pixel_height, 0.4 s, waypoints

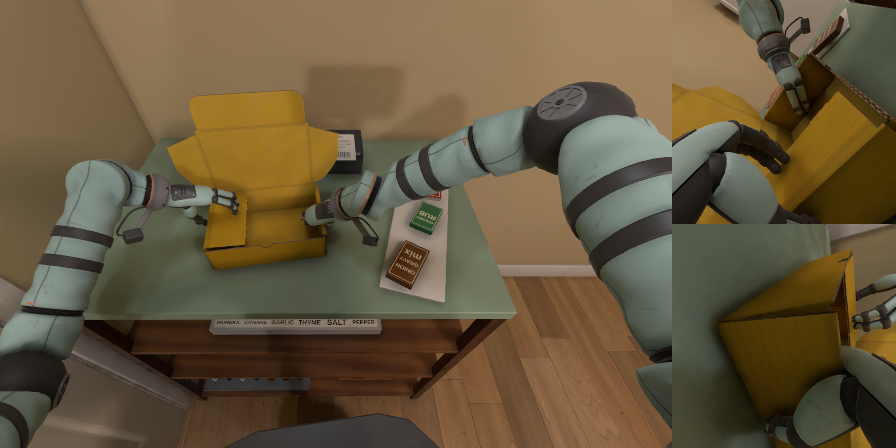R -32 520 450, -2 85 53, -100 3 -8, 4, tips 9 30 103, 17 46 103, 3 48 104. L -240 465 417, 17 95 26, -91 25 -32, 54, tips 12 -7 105, 17 -73 105, 3 -73 105. Base. Camera 536, 1 76 65, 100 -1 0

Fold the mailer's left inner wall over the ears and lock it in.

R319223007501499501496t505518493i500492497m500496498 L221221051510508513491t500499500i501503501m500509500 B500499500
